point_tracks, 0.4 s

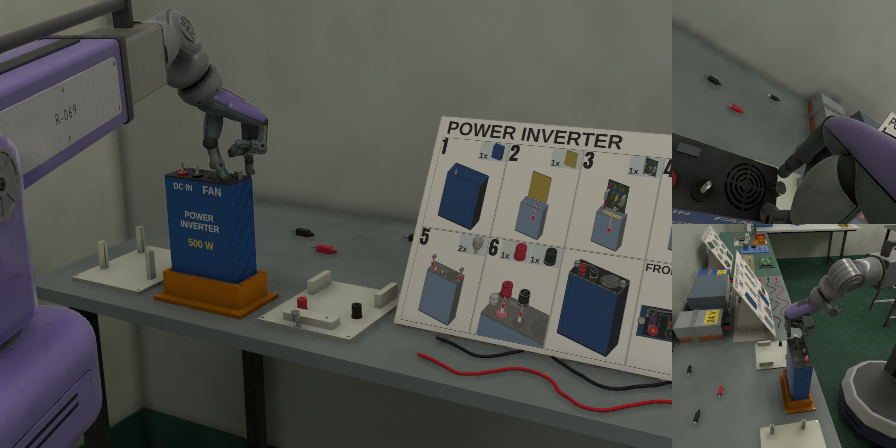R -147 -82 1375, 3 95 30, 78 -20 59, 13, tips 15 25 122, 15 70 123, 6 36 87, -9 31 78, -18 33 70. Base. Camera 535, -2 -96 -29
0: (231.5, 88.0, 1.339)
1: (226.8, 170.2, 1.365)
2: (245.5, 166.4, 1.385)
3: (0.015, 0.025, 0.122)
4: (0.015, 0.070, 0.123)
5: (0.006, 0.036, 0.087)
6: (-0.009, 0.031, 0.078)
7: (-0.018, 0.033, 0.070)
base: (0.000, 0.000, 0.000)

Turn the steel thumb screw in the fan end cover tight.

0: (231.9, 87.9, 1.339)
1: (228.6, 170.5, 1.363)
2: (244.6, 166.1, 1.387)
3: (0.015, 0.024, 0.122)
6: (-0.008, 0.031, 0.078)
